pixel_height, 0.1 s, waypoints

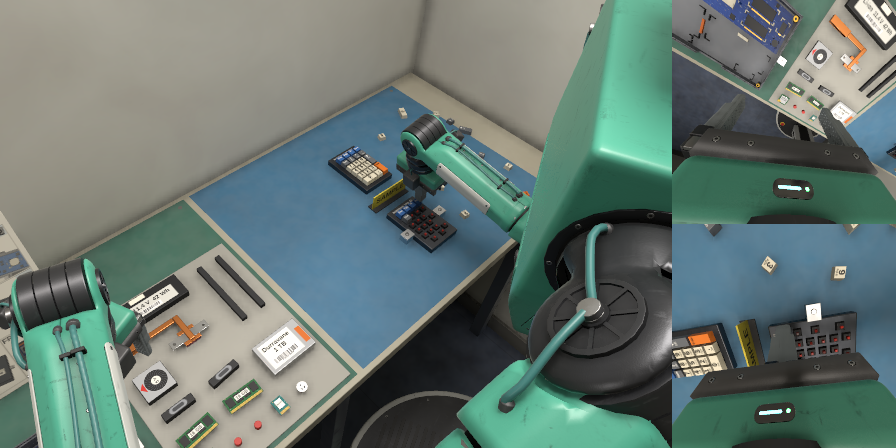R 250 897 868, 16 97 16, 68 1 -73, 0. L -251 686 296, 0 100 0, 39 0 92, 110. Base. Camera 943, 4 76 65, 100 -6 0

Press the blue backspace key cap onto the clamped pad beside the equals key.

R419198031501500499500 L114385256500500500500 B500500500
